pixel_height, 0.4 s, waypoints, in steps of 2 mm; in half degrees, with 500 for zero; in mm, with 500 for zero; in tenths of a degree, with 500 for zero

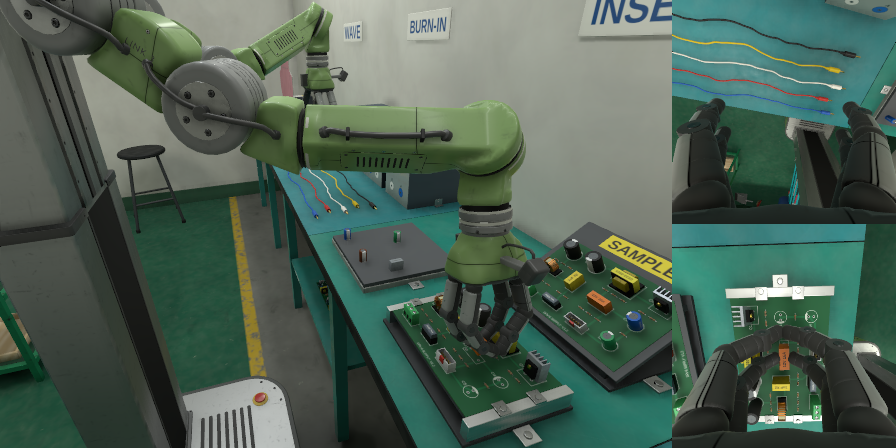R 184 354 362, 7 97 -23, -96 0 -29, 0, tips 19 -7 143, 18 4 142, -18 11 146, -18 -12 145. L -52 211 1073, -1 100 0, 46 0 -89, 126, tips 18 74 147, 18 -74 147, -18 -74 147, -18 74 147. Base. Camera 1227, -1 44 90, 100 3 0

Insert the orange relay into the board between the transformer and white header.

R484343434500500500504t500496501i500503501m500494497r500506497 L319123508 B500500500
